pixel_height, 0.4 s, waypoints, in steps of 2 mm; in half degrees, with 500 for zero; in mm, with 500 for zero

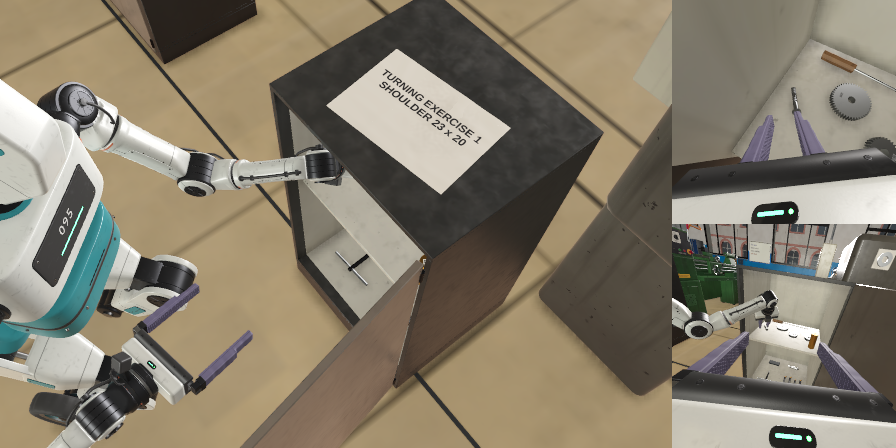R -226 1106 413, 64 20 74, 75 1 -66, 128. L 19 1317 880, 24 80 55, 96 -11 -27, 38. Camera 1878, -1 88 48, 100 1 0

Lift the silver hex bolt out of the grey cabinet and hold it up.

R218313386500500500500 L368146276500500512500
